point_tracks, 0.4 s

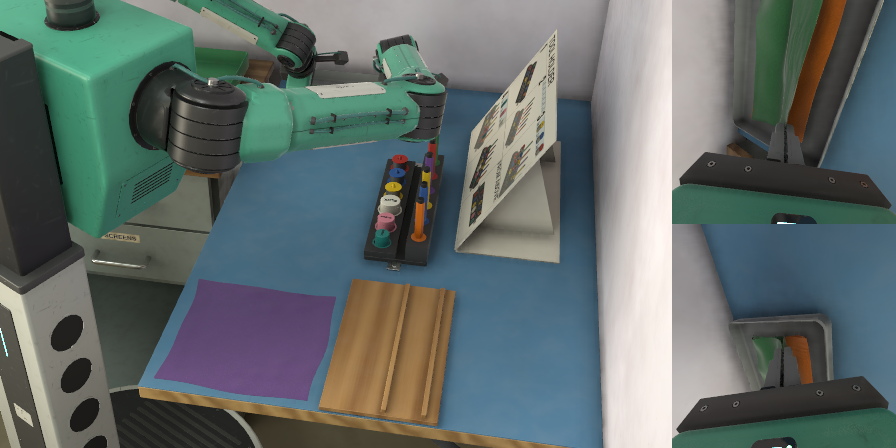R 146 -271 2201, 10 34 93, -16 93 -33, 2. L -63 -296 2231, 10 34 93, -16 93 -32, 2. Base. Camera 1158, 0 -80 -60
0: (398.5, 74.7, 2.089)
1: (401.4, 96.5, 2.205)
2: (400.0, 105.3, 2.198)
10: (299.5, 65.1, 2.119)
11: (306.0, 95.6, 2.228)
12: (307.6, 86.8, 2.235)
base: (0.000, 0.000, 0.000)

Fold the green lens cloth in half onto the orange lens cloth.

0: (397.8, 79.2, 2.088)
1: (400.8, 100.8, 2.203)
2: (399.4, 110.0, 2.196)
10: (298.8, 69.5, 2.118)
11: (305.4, 100.3, 2.227)
12: (307.1, 91.2, 2.234)
